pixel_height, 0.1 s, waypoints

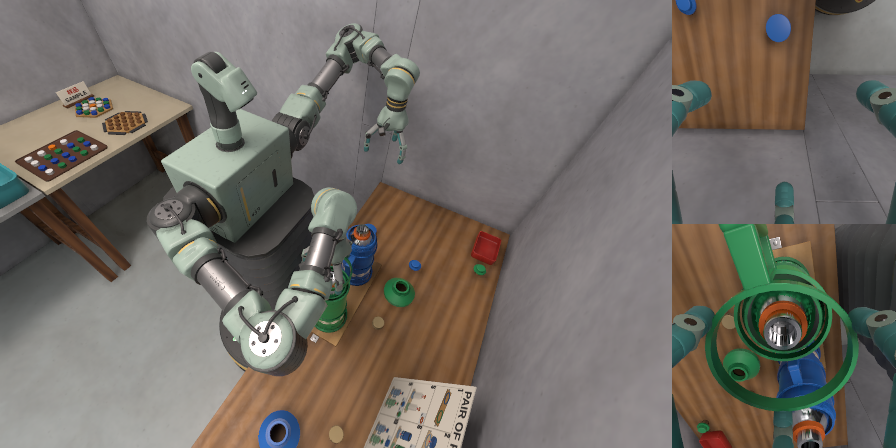R 16 709 420, 0 100 -1, -31 1 95, 110, tips 0 -66 148, 54 30 147, -54 30 147. L 198 627 838, 0 100 0, -100 0 -2, 120, tips 0 68 147, 59 -34 147, -59 -34 147. Base. Camera 1025, 3 78 63, 100 -4 0

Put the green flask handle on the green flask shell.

R330269309502501500485t500507501i486493501m515493500 L386147400501501500501t500500500i500500500m499500500 B500500499
